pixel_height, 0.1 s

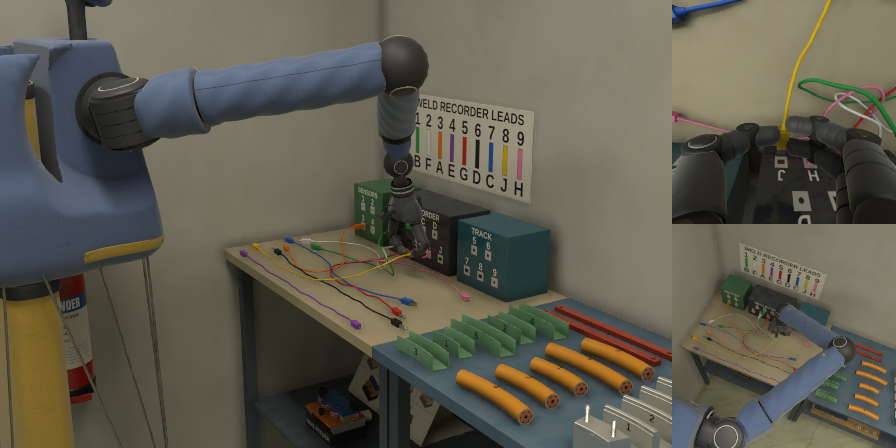R 192 667 2139, 15 98 15, -51 -5 86, 5, tips 0 -16 158, 15 11 159, -15 13 160. Base. Camera 739, 0 26 97, 100 2 0

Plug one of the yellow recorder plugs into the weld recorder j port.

R419259052501497499495t500517490i500489493m500485492 B500500500
